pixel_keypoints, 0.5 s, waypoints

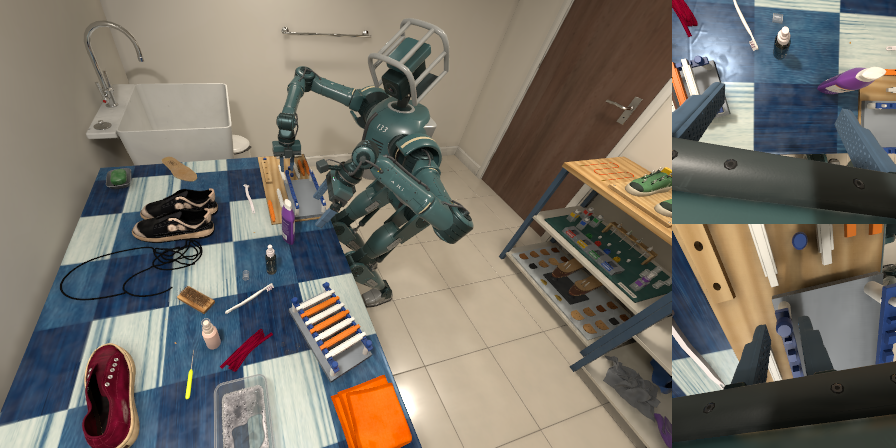R -209 -238 1310, -10 72 69, 95 -13 27, 29. L -48 -44 876, -58 62 52, -10 -69 71, 110. Base. Camera 1594, 10 -72 -69

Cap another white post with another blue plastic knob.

R452367504448408498456403510 L507432500 B500500500
